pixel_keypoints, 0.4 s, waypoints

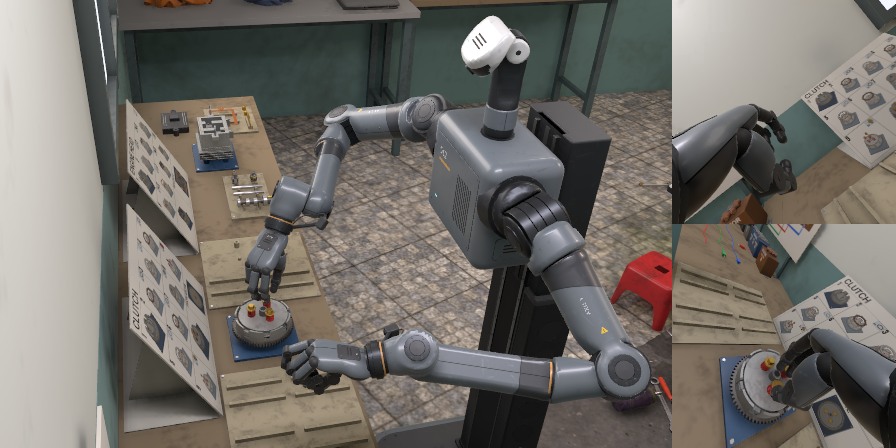R -150 150 1657, -6 86 51, -49 42 -76, 22, tips 17 27 124, 25 66 125, 6 66 124, -13 40 67. L -71 275 1309, -68 63 37, 73 54 42, 13, tips 17 -26 108, 26 -67 110, 6 -44 75, -13 -40 67. Base. Camera 1154, 4 -83 -55

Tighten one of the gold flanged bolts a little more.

R432532504435590506428608501t500500500i500501500m500500500r500500500 L506673500t500500500i500500500m500500500r500500499
